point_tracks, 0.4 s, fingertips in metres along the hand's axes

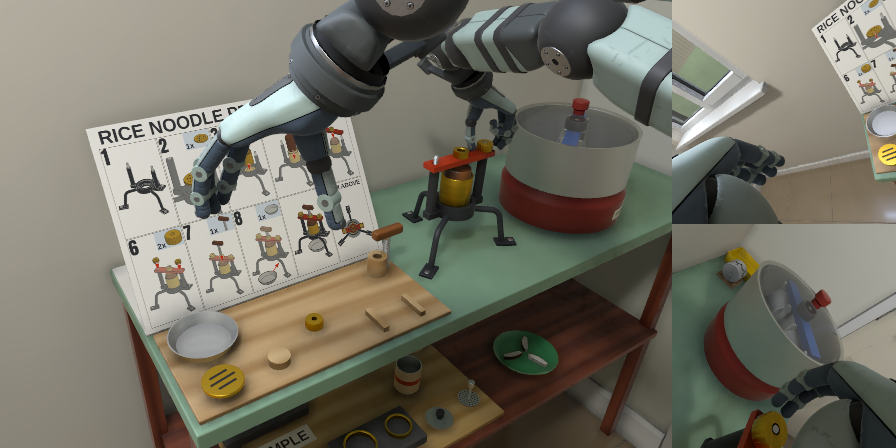R 261 -141 1020, -2 85 52, 94 -16 29, 39, tips 13 13 104, 20 64 105, 5 65 105, -9 34 54. L -48 -14 461, -2 86 51, 95 18 -27, 81, tips 13 10 103, 18 -89 104, 3 -89 105, -11 -90 102. Base. Camera 582, 2 -86 -52
0: (496.1, 73.9, 0.958)
1: (469.9, 144.0, 1.012)
2: (499.7, 140.0, 1.029)
3 thumb: (0.013, 0.013, 0.104)
4 index: (0.020, 0.064, 0.105)
5 middle: (0.005, 0.065, 0.105)
6 ring: (-0.009, 0.034, 0.054)
10: (268.1, 51.5, 0.399)
11: (335.1, 216.9, 0.447)
12: (217.0, 194.9, 0.474)
13 thumb: (0.013, 0.010, 0.103)
14 index: (0.018, -0.089, 0.104)
15 middle: (0.003, -0.089, 0.105)
16 ring: (-0.011, -0.090, 0.102)
base: (0.000, 0.000, 0.000)

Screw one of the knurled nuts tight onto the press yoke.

0: (495.9, 74.0, 0.958)
1: (474.5, 146.4, 1.004)
2: (494.7, 138.0, 1.037)
3 thumb: (0.013, 0.014, 0.104)
4 index: (0.020, 0.064, 0.106)
6 ring: (-0.009, 0.034, 0.055)
10: (268.1, 51.6, 0.399)
11: (335.0, 216.9, 0.447)
12: (217.0, 194.9, 0.474)
